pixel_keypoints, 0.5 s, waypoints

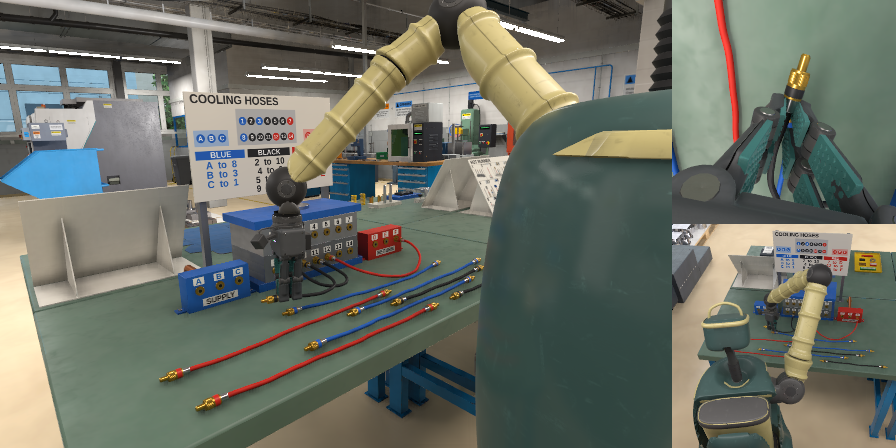R -105 149 898, 0 98 19, -42 -17 89, 9. Base. Camera 391, -3 -98 -21

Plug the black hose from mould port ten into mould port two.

R461488549460565555462561547
